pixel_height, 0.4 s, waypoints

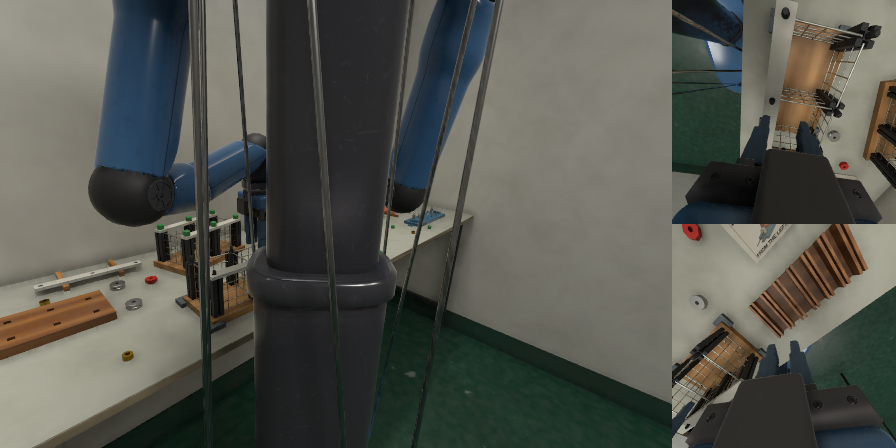R -38 274 883, 0 100 1, 94 0 33, 19. L -179 280 716, 0 100 0, -76 0 65, 39. Base. Camera 439, 2 30 95, 100 -7 0

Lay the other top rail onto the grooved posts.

R317222165 L205228164500500500500 B500500500
